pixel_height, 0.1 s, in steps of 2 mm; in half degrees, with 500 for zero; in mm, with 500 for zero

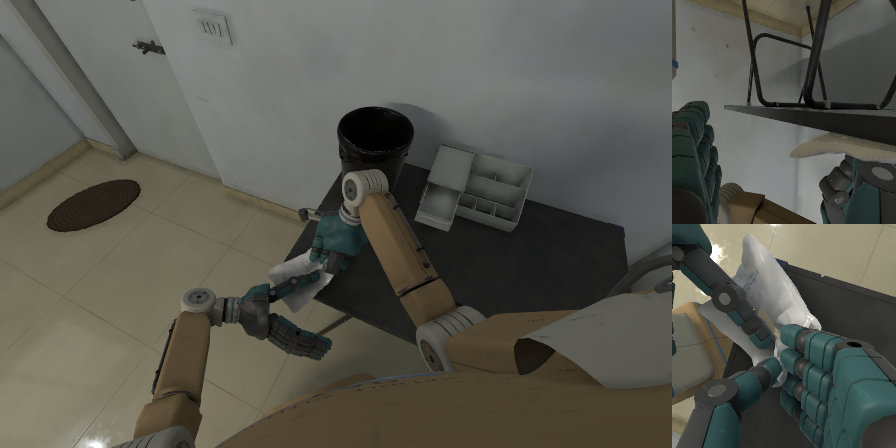R -17 698 384, -29 95 -12, 10 15 98, 0, tips 0 -13 181, 43 6 184, 14 7 184, -14 7 184, -43 6 184. L -55 725 257, 95 29 9, -11 3 99, 156, tips 0 97 180, 43 -93 184, 14 -93 184, -14 -93 184, -43 -93 184. Camera 1488, 0 81 59, 100 0 0

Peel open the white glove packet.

R327259397500500501500t500529485i500488495m500488495r500488495l500488495 L313311379495500500499t500500500i500500500m500500500r500500500l500500500
